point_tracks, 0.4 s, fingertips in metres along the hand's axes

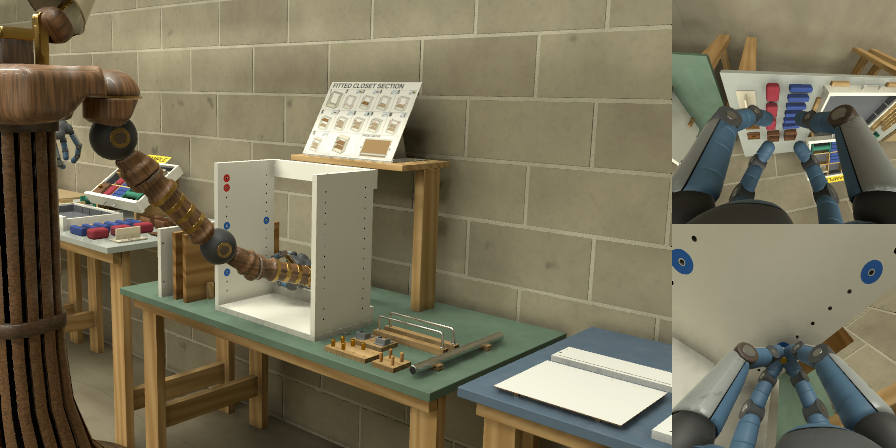R -223 148 2717, -72 -12 68, 69 -10 72, 5, tips 0 -13 179, 12 0 179, 0 12 179, -13 0 179. L -1035 -242 2933, 9 84 54, -99 15 -6, 49, tips 0 35 179, 35 0 179, 0 -34 179, -35 0 179. Base. Camera 726, 2 -99 -16
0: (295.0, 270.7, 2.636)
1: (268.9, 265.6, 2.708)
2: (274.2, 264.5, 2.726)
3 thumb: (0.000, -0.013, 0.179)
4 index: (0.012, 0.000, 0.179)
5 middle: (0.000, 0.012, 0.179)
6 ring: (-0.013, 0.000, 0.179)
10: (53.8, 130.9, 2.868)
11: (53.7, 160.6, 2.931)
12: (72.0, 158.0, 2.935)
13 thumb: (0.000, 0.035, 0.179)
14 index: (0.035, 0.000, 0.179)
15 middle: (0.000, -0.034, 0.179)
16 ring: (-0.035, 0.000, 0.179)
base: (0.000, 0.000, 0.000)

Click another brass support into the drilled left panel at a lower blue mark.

0: (293.1, 270.3, 2.642)
1: (267.6, 265.0, 2.716)
2: (271.8, 264.2, 2.730)
3 thumb: (-0.001, 0.003, 0.169)
4 index: (-0.011, 0.000, 0.164)
5 middle: (-0.001, -0.013, 0.163)
6 ring: (0.013, 0.000, 0.162)
10: (53.8, 130.9, 2.868)
11: (53.6, 160.6, 2.931)
12: (72.1, 158.1, 2.935)
